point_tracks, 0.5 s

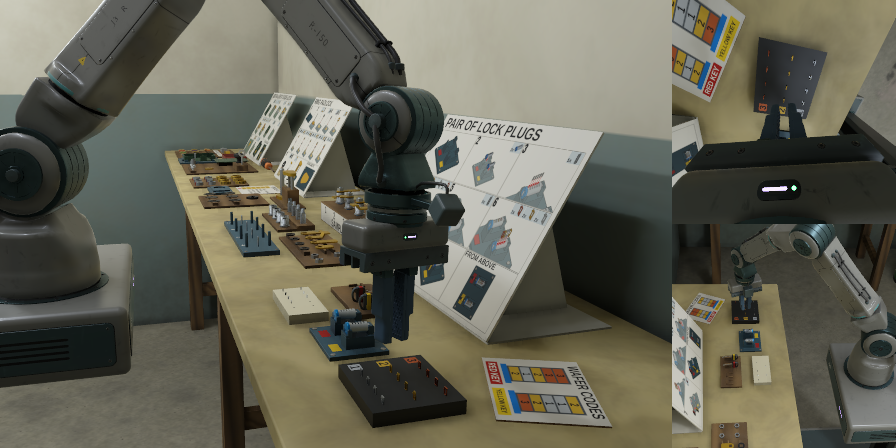R 61 114 723, -3 99 16, -84 6 -53, 12. Camera 331, 0 -98 -22
0: (395.6, 219.4, 0.704)
1: (402.2, 326.1, 0.732)
2: (378.8, 330.4, 0.715)

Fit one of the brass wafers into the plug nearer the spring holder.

0: (395.6, 244.4, 0.693)
1: (406.8, 350.1, 0.724)
2: (379.2, 353.3, 0.716)
